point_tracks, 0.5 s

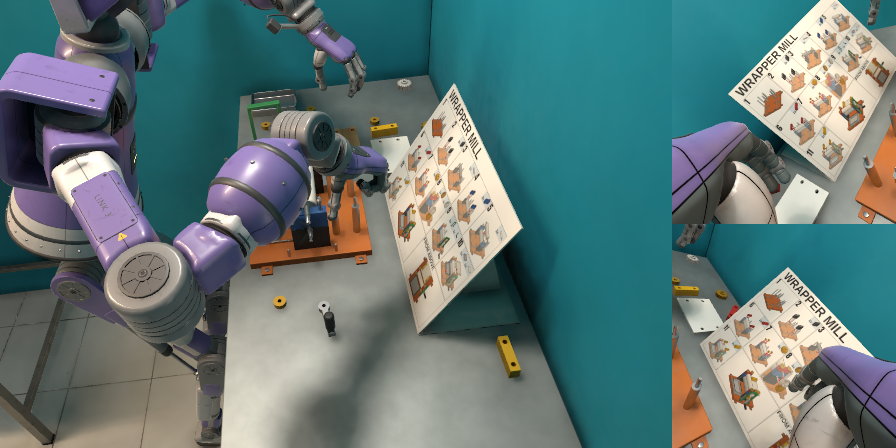R 42 -44 945, 7 70 71, 81 -46 37, 72, tips 15 -12 123, 16 106 124, 6 44 74, -10 40 66. L 4 -303 1206, 6 70 71, -92 -24 32, 52, tips 15 -13 124, 21 -80 125, 5 -81 125, -13 -81 122. Base. Camera 878, -7 -70 -71
0: (356.8, 142.2, 0.859)
1: (338.0, 209.4, 0.928)
2: (379.9, 186.1, 0.962)
3: (0.015, -0.012, 0.123)
4: (0.016, 0.106, 0.124)
5: (0.006, 0.044, 0.074)
6: (-0.010, 0.040, 0.066)
10: (333.3, 35.6, 1.121)
11: (321.8, 84.1, 1.218)
12: (351.7, 89.4, 1.195)
13: (0.015, -0.013, 0.124)
14: (0.021, -0.080, 0.125)
15: (0.005, -0.081, 0.125)
16: (-0.013, -0.081, 0.122)
base: (0.000, 0.000, 0.000)

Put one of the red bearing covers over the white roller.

0: (356.2, 141.2, 0.860)
1: (337.4, 208.5, 0.929)
2: (379.3, 185.2, 0.963)
4: (0.016, 0.106, 0.123)
6: (-0.010, 0.040, 0.067)
10: (334.4, 31.8, 1.126)
11: (323.7, 80.3, 1.223)
12: (353.2, 85.6, 1.199)
13: (0.015, -0.012, 0.124)
14: (0.021, -0.081, 0.125)
